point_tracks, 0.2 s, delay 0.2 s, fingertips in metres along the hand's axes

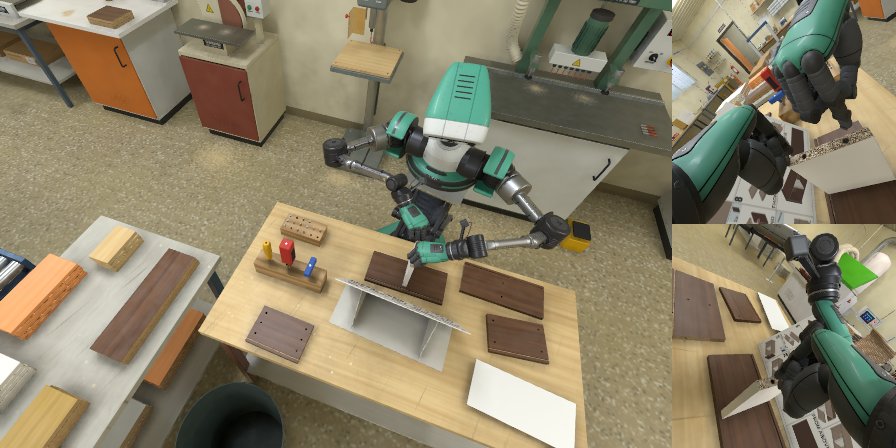R 299 53 1225, 13 79 60, 49 48 -73, 0, tips 22 44 80, 18 46 124, 6 43 75, -10 40 66, -22 38 60. L 271 125 1180, -33 52 79, 93 33 17, 0, tips 21 -44 81, 17 -48 125, 6 -44 74, -10 -41 66, -22 -39 60. Base. Camera 1209, 3 -60 -80
0: (418.8, 210.7, 1.153)
1: (416.2, 236.2, 1.233)
2: (419.9, 239.1, 1.218)
3 thumb: (0.022, 0.044, 0.080)
4 index: (0.018, 0.046, 0.124)
5 middle: (0.006, 0.043, 0.075)
6 ring: (-0.010, 0.040, 0.066)
7 little: (-0.022, 0.038, 0.060)
10: (432.3, 242.4, 1.086)
11: (415.7, 259.8, 1.182)
12: (410.6, 258.0, 1.178)
13 thumb: (0.021, -0.044, 0.081)
14 index: (0.017, -0.048, 0.125)
15 middle: (0.006, -0.044, 0.074)
16 ring: (-0.010, -0.041, 0.066)
17 little: (-0.022, -0.039, 0.060)
base: (0.000, 0.000, 0.000)

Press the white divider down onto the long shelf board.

0: (416.8, 215.6, 1.179)
1: (414.3, 240.3, 1.258)
2: (417.9, 243.2, 1.244)
4 index: (0.017, 0.048, 0.125)
5 middle: (0.006, 0.044, 0.075)
7 little: (-0.022, 0.038, 0.059)
10: (431.0, 247.0, 1.104)
11: (414.7, 263.8, 1.200)
12: (409.7, 262.0, 1.197)
13 thumb: (0.021, -0.044, 0.080)
15 middle: (0.007, -0.044, 0.074)
17 little: (-0.023, -0.039, 0.061)
